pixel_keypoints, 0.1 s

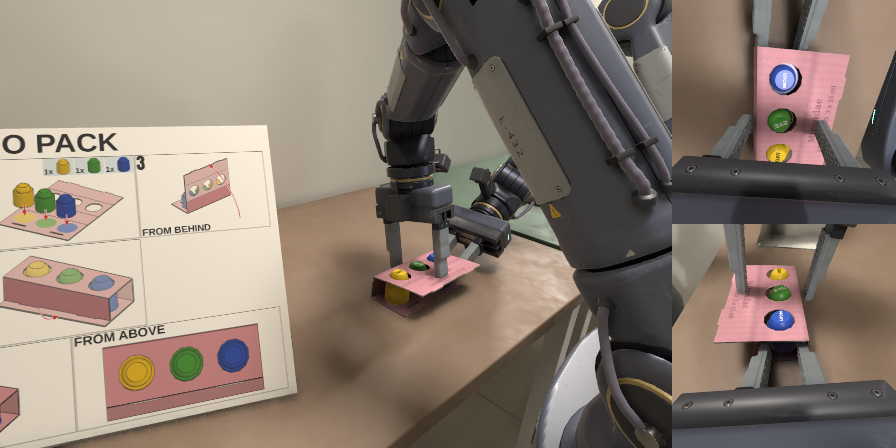R 181 73 743, -66 65 -37, -67 -31 67, 30. L 125 61 677, 11 97 21, 67 9 -74, 75. Base. Camera 356, 4 -93 -38

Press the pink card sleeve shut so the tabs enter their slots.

R644498502620578503592559507 L586453480608582502557551500 B500500500
